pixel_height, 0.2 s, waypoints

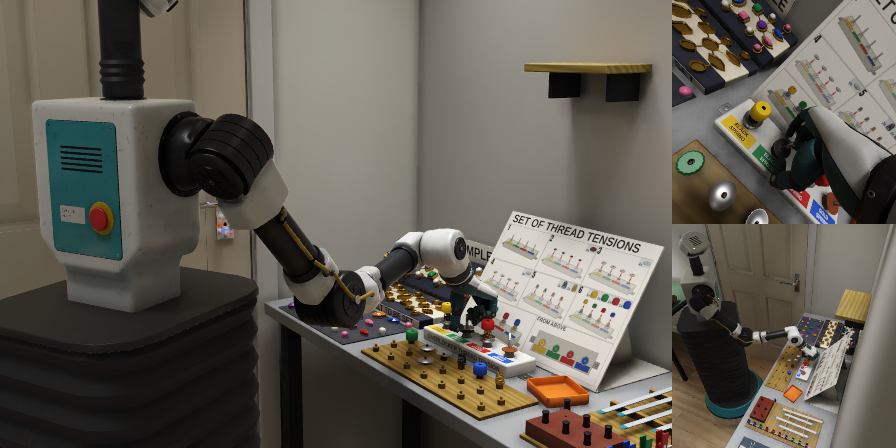R 268 574 1665, 0 100 1, 71 0 71, 21, tips 17 21 106, 17 72 108, 7 43 74, -10 40 66, -21 39 59. Base. Camera 617, 0 20 98, 100 1 0

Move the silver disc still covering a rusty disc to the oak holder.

R467329043500500500495t501505500i501495500m500500500r500500500l499500499 B500500500
